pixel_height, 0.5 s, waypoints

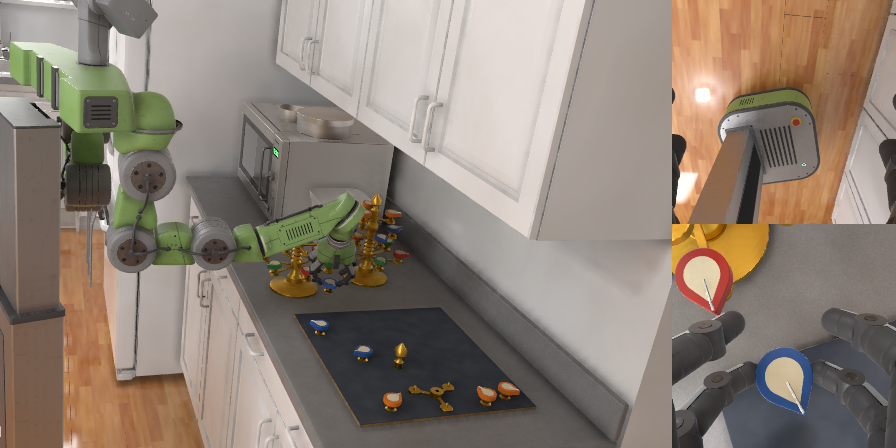R 87 784 1745, -3 87 50, 100 0 6, 45, tips 18 -31 146, 18 31 147, -18 24 146, -18 -24 146. L -680 857 2136, 0 100 0, 92 0 39, 126, tips 18 74 147, 18 -74 147, -18 -74 147, -18 74 147. Base. Camera 893, 4 35 94, 99 -13 0

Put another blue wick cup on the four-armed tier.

R312234192500516501501t500500500i500500500m500483494r500517494 L075213035500500500500
